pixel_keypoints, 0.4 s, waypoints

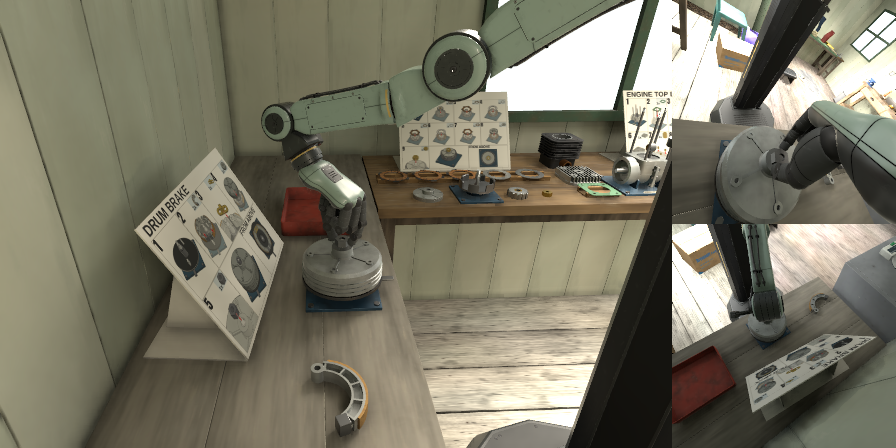R 13 25 917, 0 89 45, 85 24 -47, 13, tips 19 34 149, 20 78 150, 8 54 76, -14 51 68. Camera 575, 0 -89 -45

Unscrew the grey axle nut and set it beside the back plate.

R506437500499511507512522493t500492500i499507499m500499506r500498506
